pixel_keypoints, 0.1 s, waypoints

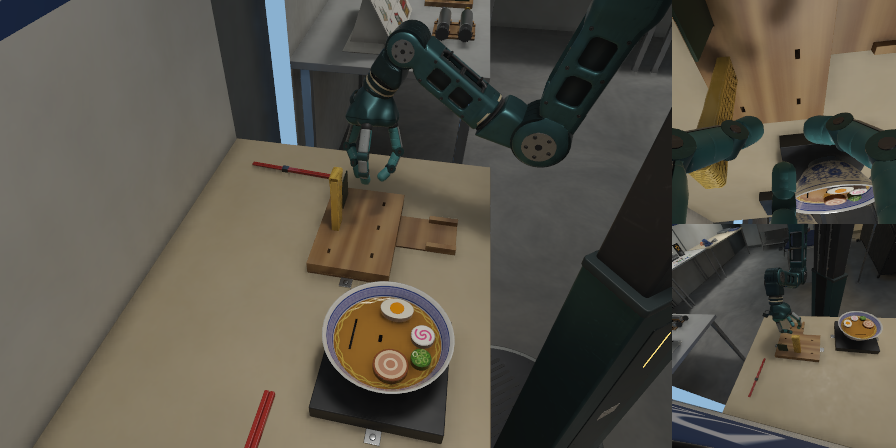R 63 -96 931, -4 94 33, 67 27 -69, 34, tips 0 -25 152, 22 12 153, -22 13 153. Base. Camera 729, -2 -73 -69

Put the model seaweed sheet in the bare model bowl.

R531318545517407542535414534t500501499i500500500m500500500 B500500500
